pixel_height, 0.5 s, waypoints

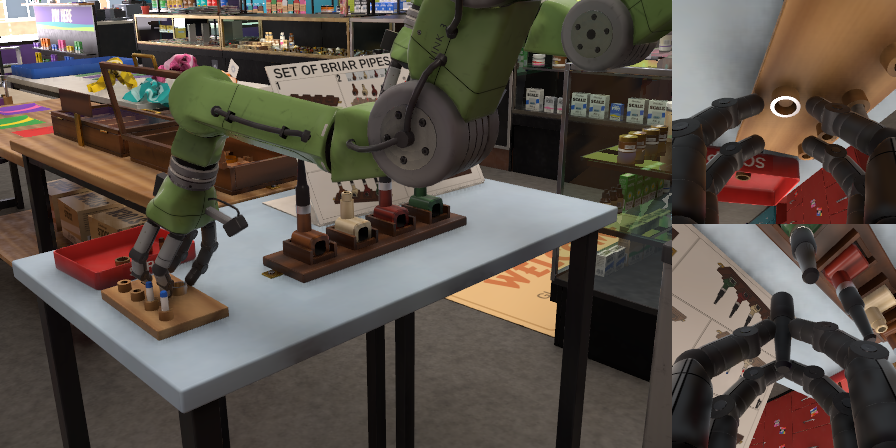R 82 217 1209, -34 94 3, -7 0 -100, 7, tips 18 -12 146, 18 11 146, -18 5 145, -18 -6 146. L -236 366 899, -32 93 17, -48 0 -88, 31, tips 18 24 147, 18 -23 146, -18 -23 146, -18 23 146. Base. Camera 401, -1 32 95, 100 3 0

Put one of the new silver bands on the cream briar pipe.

R388117184500500500493t501516492i501476488m500479488r500522488 L169276034500498500482t500491500i500507500m500507500r500493500 B500500500
